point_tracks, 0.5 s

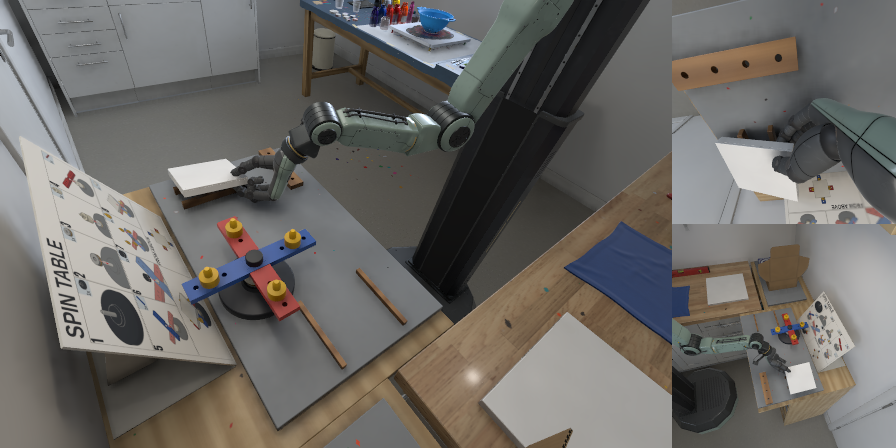R -237 -112 820, -98 2 18, 11 84 53, 12, tips 21 42 148, 30 74 148, 9 72 150, -13 48 74. Base. Camera 606, 11 -69 -71
0: (285.2, 175.4, 0.798)
1: (236.8, 171.4, 0.812)
2: (240.3, 183.4, 0.829)
3: (0.021, 0.042, 0.148)
4: (0.030, 0.074, 0.148)
5: (0.009, 0.072, 0.150)
6: (-0.013, 0.048, 0.074)
base: (0.000, 0.000, 0.000)

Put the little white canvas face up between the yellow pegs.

0: (285.2, 168.9, 0.784)
1: (236.6, 167.4, 0.801)
2: (238.9, 175.0, 0.811)
3: (0.023, 0.068, 0.137)
4: (0.029, 0.068, 0.146)
5: (0.007, 0.053, 0.142)
6: (-0.013, 0.050, 0.069)
